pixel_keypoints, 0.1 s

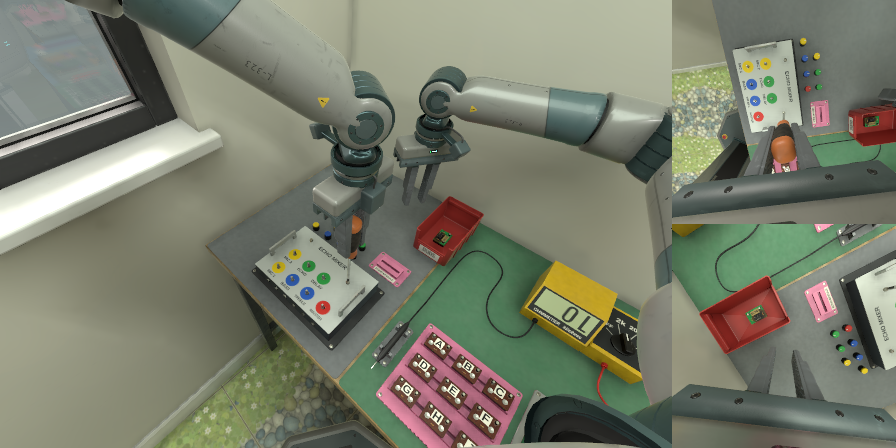R 190 -64 725, 0 65 76, -98 15 -13, 30. L 28 36 546, 0 65 76, 69 -55 47, 29. Base. Head -12 49. Camera 628, 0 -66 -76

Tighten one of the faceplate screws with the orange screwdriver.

R588399500 L517459502518524489510533514 B500500500 E500500
